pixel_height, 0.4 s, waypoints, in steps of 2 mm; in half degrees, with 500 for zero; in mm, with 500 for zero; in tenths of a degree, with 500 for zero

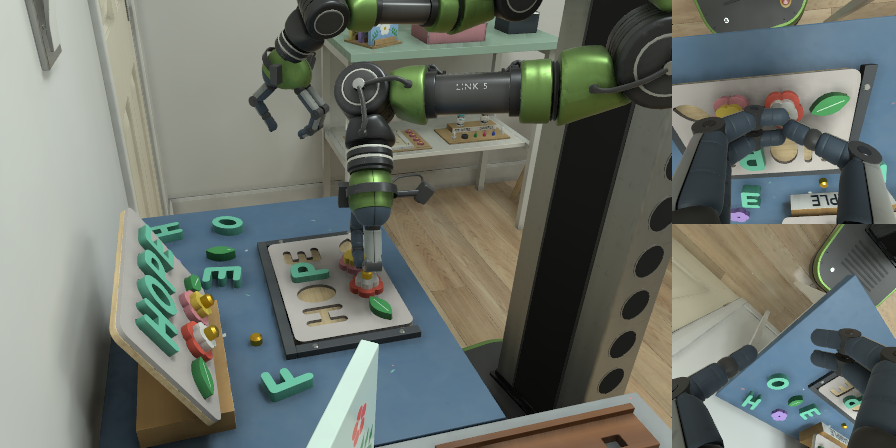R -85 387 1009, 0 100 0, 91 0 -41, 50, tips 0 -34 131, 12 33 132, -12 33 132. L 45 462 680, 0 100 0, 7 0 -100, 0, tips 0 7 129, 12 -5 131, -12 -5 130. Base. Camera 1268, 0 50 87, 100 0 0

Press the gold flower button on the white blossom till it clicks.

R288132440500500500501t500500499i500500500m500500500 L366276396t500487491i500511494m500510494 B500500500
